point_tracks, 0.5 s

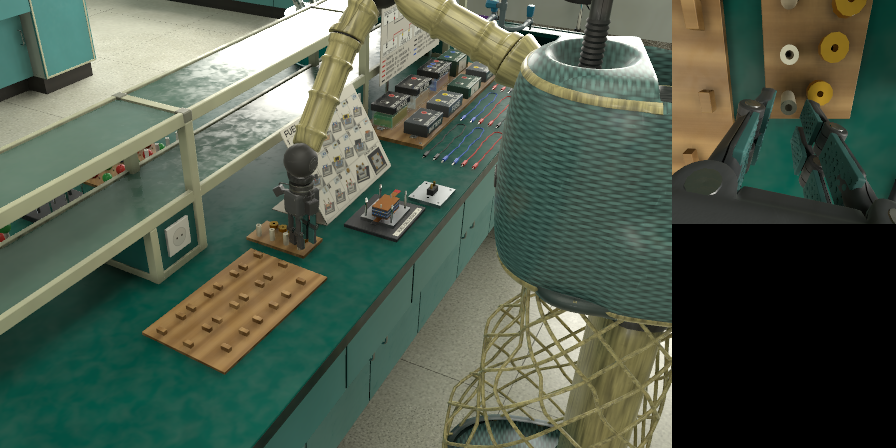R -89 35 1911, 0 85 53, 73 -37 58, 28. Base. Camera 1934, 0 -85 -53
0: (300.8, 197.5, 1.847)
1: (295.1, 239.6, 1.897)
2: (308.6, 232.8, 1.925)
base: (0.000, 0.000, 0.000)

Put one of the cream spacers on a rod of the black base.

0: (301.2, 199.7, 1.850)
1: (298.1, 240.3, 1.905)
2: (306.3, 236.2, 1.922)
